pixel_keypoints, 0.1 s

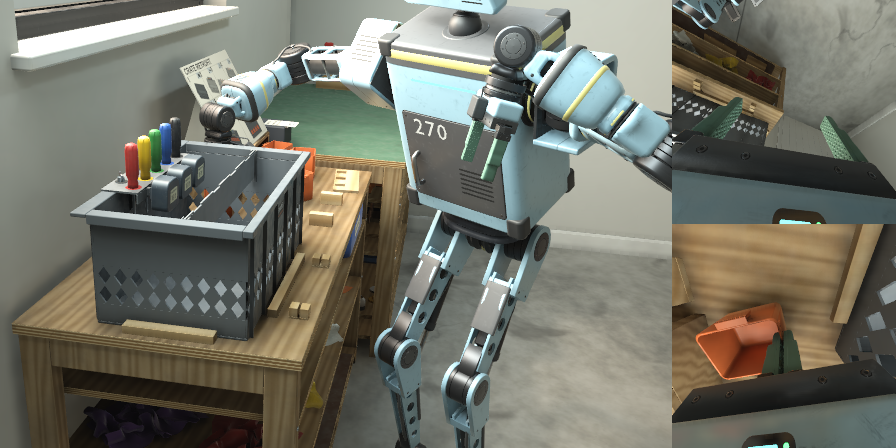R -318 -84 1933, -5 93 37, 16 37 -91, 2. L 251 -106 1263, -26 91 32, 12 36 -93, 110. Base. Camera 703, 5 -93 -36

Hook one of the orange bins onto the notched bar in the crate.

R382389500382451498382453502 B500500500
